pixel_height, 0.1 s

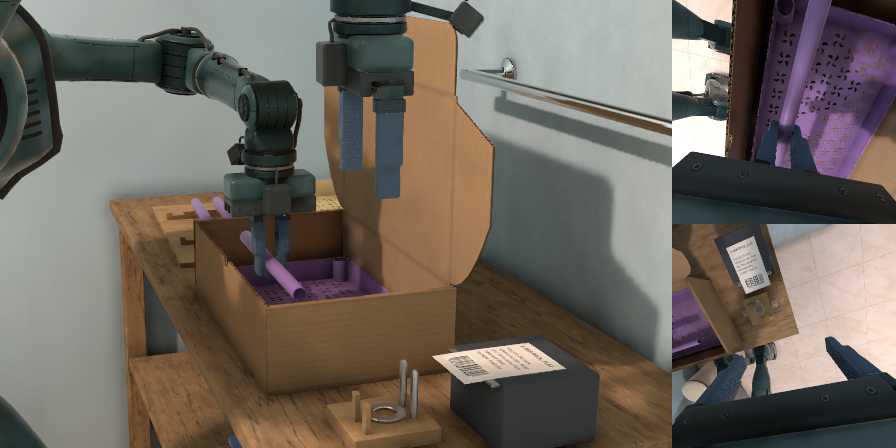R 30 196 930, 0 100 0, 24 0 -97, 110. L -83 406 1326, 0 100 0, 95 0 32, 17. Base. Camera 493, 0 26 97, 100 0 0

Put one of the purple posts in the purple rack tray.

R367168297 L273296047500500499484 B500500500
